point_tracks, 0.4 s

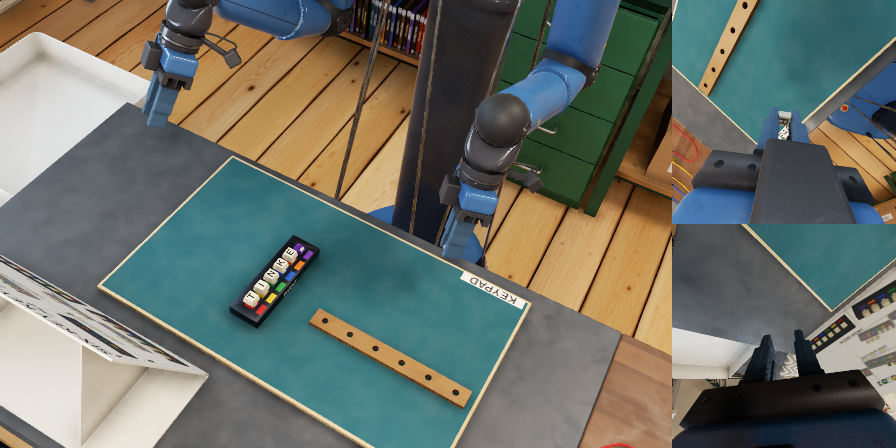R -295 -178 1245, -40 81 43, 38 57 -73, 30. L 181 34 1194, -24 81 54, 0 -55 83, 17. Base. Camera 1015, 6 -65 -76
0: (176.7, 46.4, 1.193)
1: (151.0, 106.3, 1.263)
2: (157.2, 120.8, 1.226)
10: (476.9, 180.5, 1.130)
11: (449.6, 238.2, 1.210)
12: (452.6, 252.0, 1.178)
base: (0.000, 0.000, 0.000)

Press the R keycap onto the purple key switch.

0: (176.6, 46.6, 1.192)
1: (150.9, 106.5, 1.263)
2: (157.2, 121.0, 1.226)
10: (410.8, 170.8, 1.142)
11: (373.9, 228.8, 1.207)
12: (380.1, 237.0, 1.194)
